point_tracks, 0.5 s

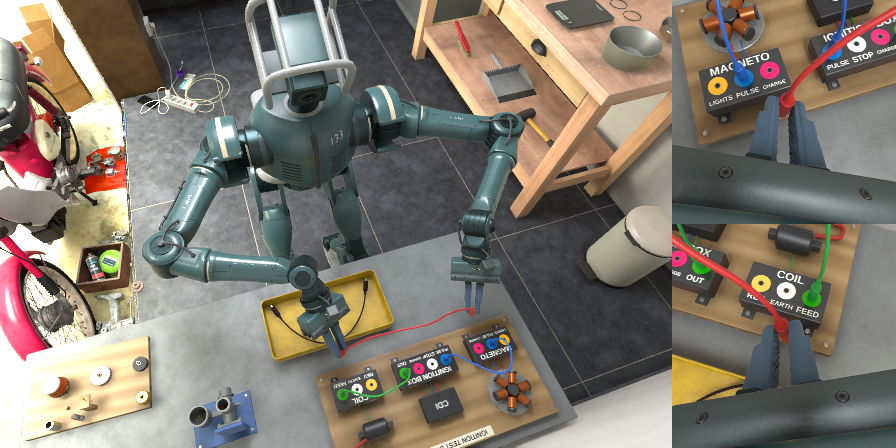R 7 289 939, 37 89 28, -71 46 -54, 11. L 334 203 995, 1 98 22, -97 -4 24, 11. Base. Camera 1050, 1 -52 -86
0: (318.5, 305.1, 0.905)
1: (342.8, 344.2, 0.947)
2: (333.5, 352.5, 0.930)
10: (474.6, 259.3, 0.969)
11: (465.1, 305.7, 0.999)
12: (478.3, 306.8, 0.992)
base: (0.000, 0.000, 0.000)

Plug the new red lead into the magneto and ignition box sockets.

0: (347.1, 295.7, 0.915)
1: (369.4, 339.3, 0.940)
2: (362.1, 343.6, 0.935)
10: (474.4, 258.8, 0.969)
11: (470.8, 307.6, 0.984)
12: (478.9, 307.1, 0.984)
